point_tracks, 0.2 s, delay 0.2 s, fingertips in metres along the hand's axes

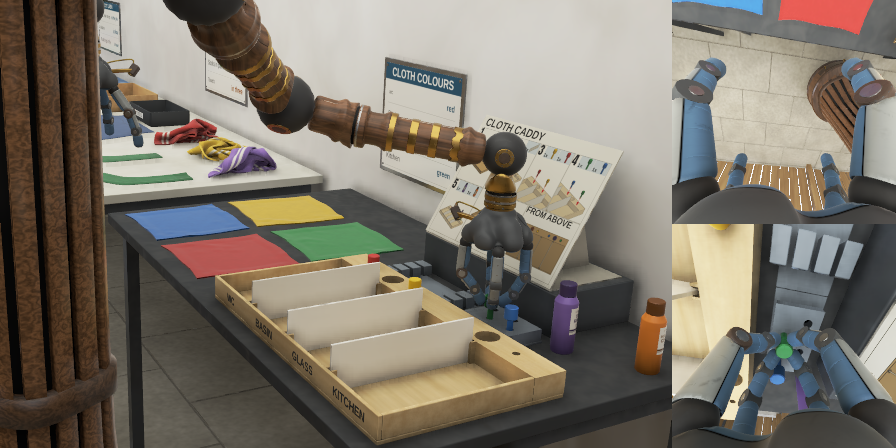R 301 141 1751, -3 96 28, 99 6 -9, 20, tips 0 -20 178, 20 0 179, -1 20 179, -20 0 178. L -545 -193 2011, -3 96 28, 99 7 -13, 195, tips 0 110 179, 110 0 179, 0 -110 179, -110 0 179. Base. Camera 1521, 3 -96 -29
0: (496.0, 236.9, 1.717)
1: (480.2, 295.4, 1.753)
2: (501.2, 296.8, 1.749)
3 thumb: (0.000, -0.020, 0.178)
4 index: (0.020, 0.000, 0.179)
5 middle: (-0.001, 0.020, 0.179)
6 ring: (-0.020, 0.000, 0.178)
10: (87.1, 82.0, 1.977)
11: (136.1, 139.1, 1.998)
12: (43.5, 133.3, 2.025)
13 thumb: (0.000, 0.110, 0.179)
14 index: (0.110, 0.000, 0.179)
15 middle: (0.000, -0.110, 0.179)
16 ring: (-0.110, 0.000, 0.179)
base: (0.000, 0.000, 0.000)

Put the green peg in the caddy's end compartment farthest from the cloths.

0: (496.1, 235.7, 1.717)
1: (484.3, 294.5, 1.752)
2: (497.4, 295.4, 1.750)
3 thumb: (0.000, -0.004, 0.170)
4 index: (-0.002, 0.000, 0.166)
5 middle: (0.000, -0.002, 0.166)
6 ring: (0.002, 0.000, 0.165)
10: (87.0, 82.0, 1.977)
11: (136.1, 139.1, 1.998)
12: (43.4, 133.3, 2.025)
